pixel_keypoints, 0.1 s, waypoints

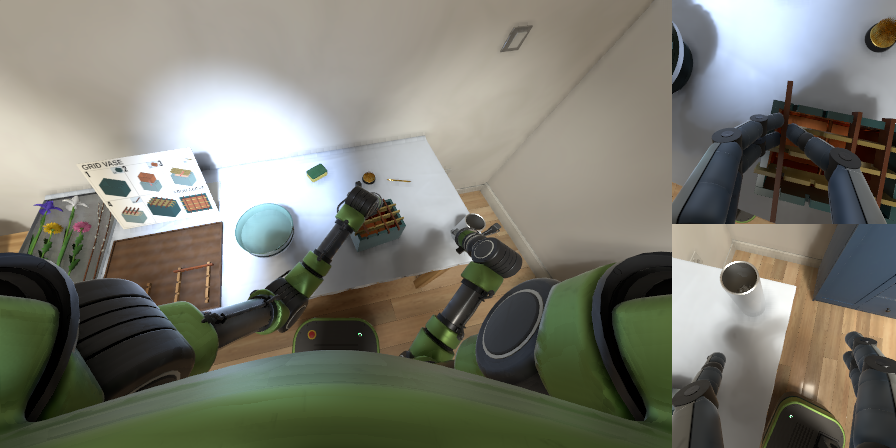R 446 80 744, 49 24 84, 49 72 -49, 126, tips 0 -75 146, 12 74 147, -12 74 147. L 83 -49 870, -24 17 96, 89 -35 28, 1, tips 0 10 145, 12 -8 147, -12 -8 146. Base. Camera 909, 0 -48 -88

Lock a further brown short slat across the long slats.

R633525499616510499650561500i500500500m500500500 L542468506531479505529479509t500487494i500510496m500509496 B500500500
